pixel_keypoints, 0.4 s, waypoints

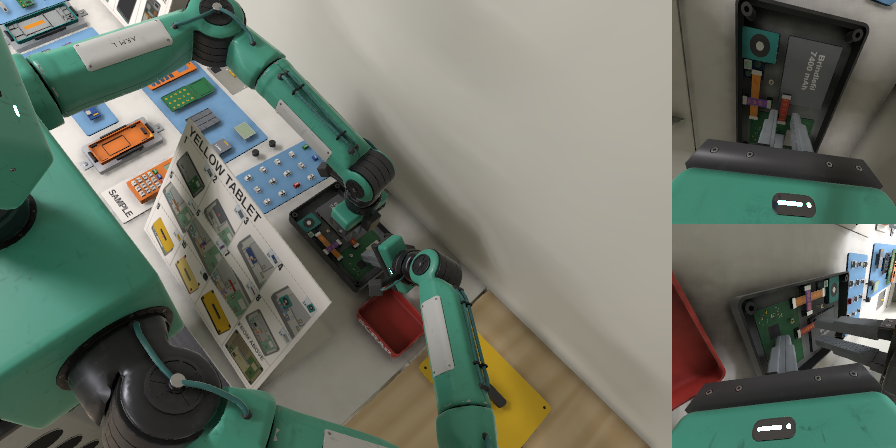R 70 70 1038, -52 -9 85, -42 -84 -35, 0. L 34 15 1033, -12 48 87, 74 -54 40, 20. Base. Camera 948, 11 -48 -87

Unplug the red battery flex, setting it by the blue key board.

R565563510532556510528545510 L523471517520507515507521515 B500500500
